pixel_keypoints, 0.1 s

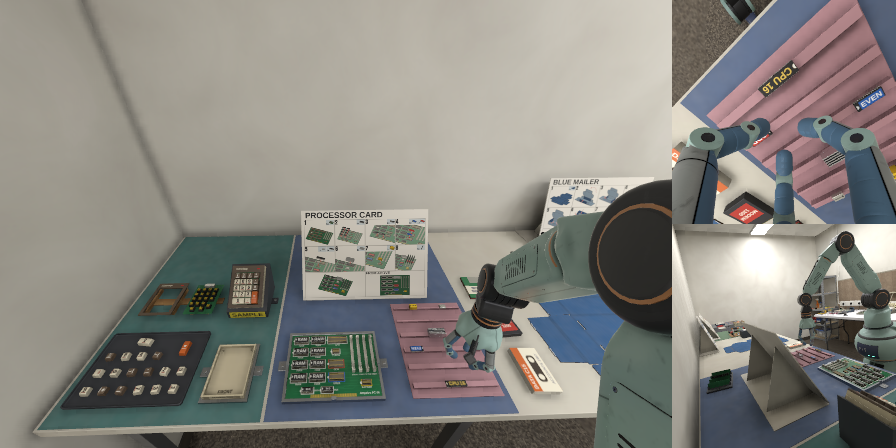R 323 328 625, -1 83 56, -38 -52 77, 32, tips 0 -24 147, 21 12 146, -21 12 147. Base. Camera 690, 0 -83 -56

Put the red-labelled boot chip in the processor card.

R655649513643705515633679509t500501500i500500500m500500500 B500500500
